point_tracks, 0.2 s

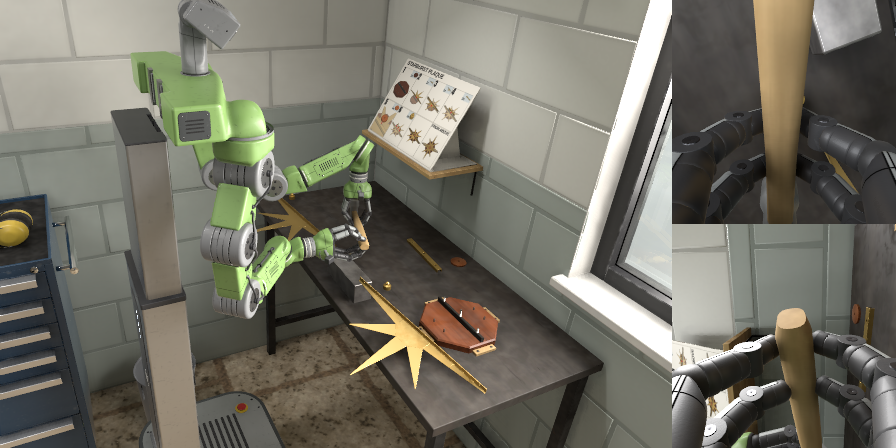R 75 47 1702, 96 -14 26, -1 87 50, 17, tips 17 -8 145, 18 25 147, -18 30 147, -18 -3 142. L 66 -9 1889, -4 91 41, -100 -1 -8, 7, tips 18 11 147, 18 -12 147, -18 -12 147, -18 10 147. Base. Camera 1864, 5 -88 -48
0: (321.7, 244.2, 1.672)
1: (359.5, 233.2, 1.693)
2: (359.2, 243.5, 1.711)
3: (0.017, -0.008, 0.145)
4: (0.018, 0.025, 0.147)
5: (-0.018, 0.030, 0.147)
6: (-0.018, -0.003, 0.142)
10: (356.7, 187.4, 1.840)
11: (350.6, 220.4, 1.888)
12: (358.4, 220.5, 1.890)
13: (0.018, 0.011, 0.147)
14: (0.018, -0.012, 0.147)
15: (-0.018, -0.012, 0.147)
16: (-0.018, 0.010, 0.147)
base: (0.000, 0.000, 0.000)

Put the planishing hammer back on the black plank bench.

0: (320.7, 244.1, 1.671)
1: (358.5, 235.1, 1.695)
2: (358.4, 241.1, 1.706)
3: (0.017, 0.026, 0.119)
4: (0.020, -0.020, 0.124)
5: (-0.016, -0.024, 0.112)
6: (-0.016, 0.034, 0.110)
10: (356.1, 186.5, 1.838)
11: (351.1, 219.6, 1.886)
12: (357.0, 219.7, 1.888)
13: (0.018, 0.006, 0.145)
14: (0.018, -0.004, 0.144)
15: (-0.018, -0.004, 0.144)
16: (-0.018, 0.009, 0.147)
base: (0.041, 0.010, 0.108)
